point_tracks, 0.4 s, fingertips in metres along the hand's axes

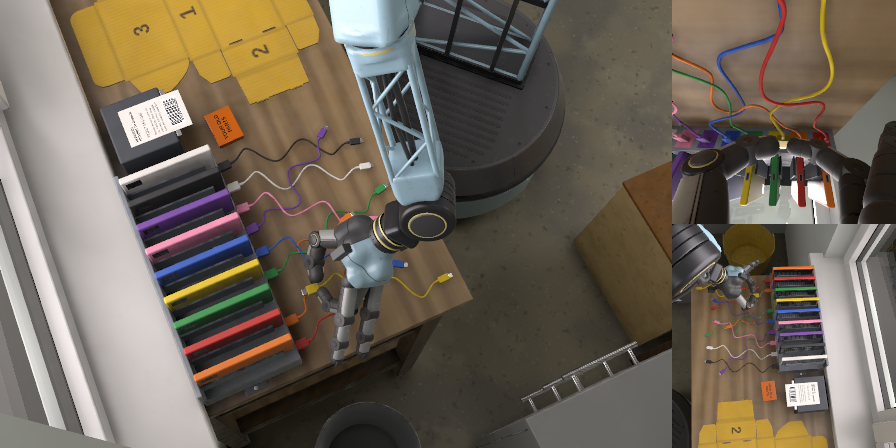R -31 106 1297, -59 49 65, 37 87 -32, 8, tips 0 -18 159, 30 125 157, 0 14 160, -30 126 156. Camera 2052, 0 -34 -94
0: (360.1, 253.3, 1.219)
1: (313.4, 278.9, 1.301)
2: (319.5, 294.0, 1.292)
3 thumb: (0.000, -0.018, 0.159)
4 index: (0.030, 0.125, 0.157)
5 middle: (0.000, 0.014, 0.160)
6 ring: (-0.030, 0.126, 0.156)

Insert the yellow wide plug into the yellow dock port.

0: (339.7, 255.0, 1.234)
1: (296.2, 282.9, 1.316)
2: (300.9, 293.4, 1.310)
3 thumb: (0.000, -0.004, 0.150)
4 index: (0.030, 0.126, 0.156)
5 middle: (0.000, -0.009, 0.146)
6 ring: (-0.030, 0.126, 0.155)
